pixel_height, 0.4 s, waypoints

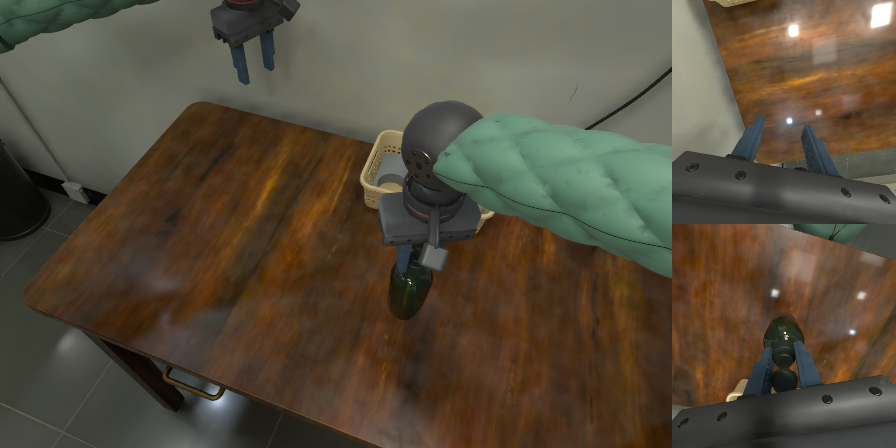R 109 517 331, 0 100 -1, -99 0 -10, 27. L -142 469 707, 0 100 0, -68 0 -73, 48. Base. Camera 722, 0 79 61, 100 0 0

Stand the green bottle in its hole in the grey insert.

R410173225501500500493 L255068254500500500500 B500500500
